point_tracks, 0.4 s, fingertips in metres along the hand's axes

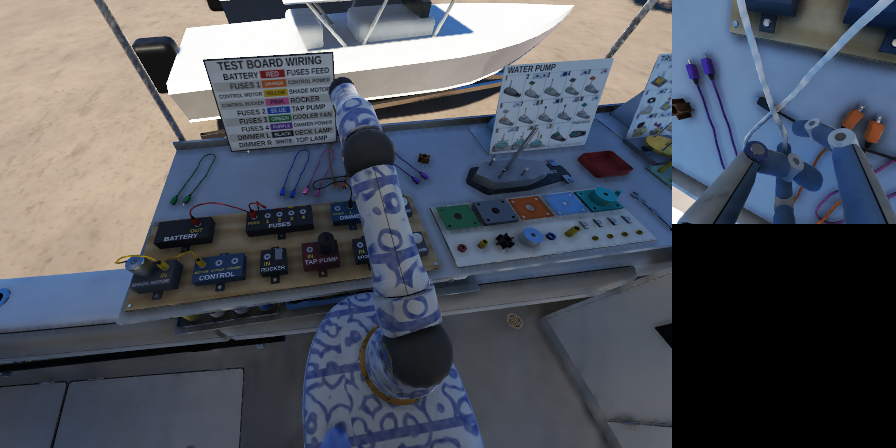R 101 -209 856, 33 59 74, -93 8 36, 28, tips 0 28 102, 17 10 147, -17 9 147. Base. Head -8 55. Camera 649, 0 -58 -82
0: (354.6, 132.9, 0.768)
1: (371.0, 161.4, 0.848)
2: (357.4, 163.7, 0.865)
3 thumb: (0.000, 0.028, 0.102)
4 index: (0.017, 0.010, 0.147)
5 middle: (-0.017, 0.009, 0.147)
base: (0.000, 0.000, 0.000)
head: (-0.141, 0.958)

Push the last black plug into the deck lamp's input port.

0: (367.1, 133.5, 0.771)
1: (382.8, 161.3, 0.851)
2: (369.0, 163.9, 0.868)
4 index: (0.017, 0.009, 0.147)
5 middle: (-0.016, 0.010, 0.146)
head: (-0.141, 0.955)
